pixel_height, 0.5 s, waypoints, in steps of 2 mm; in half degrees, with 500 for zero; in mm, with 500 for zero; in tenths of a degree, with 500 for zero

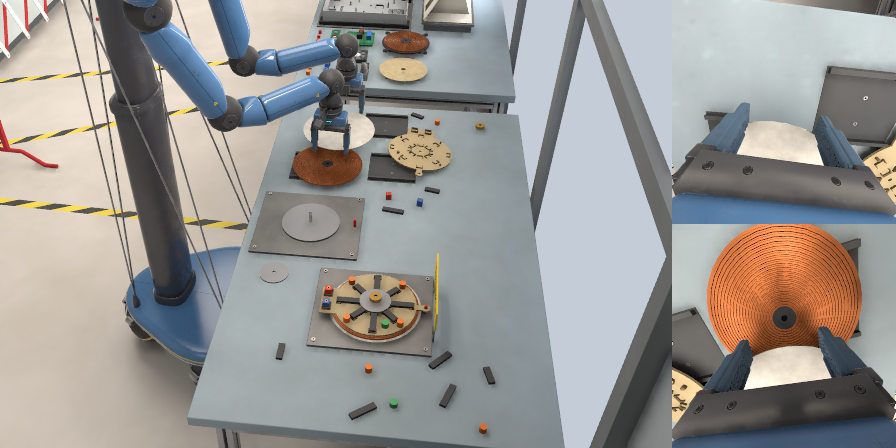R -17 1253 1821, -1 100 -2, -98 -1 20, 85. L 35 1251 2044, 1 100 3, 98 0 -20, 85. Base. Camera 2174, 0 65 76, 100 0 0

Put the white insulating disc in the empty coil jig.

R324165461502502499499 L339125461497501502499 B500500500
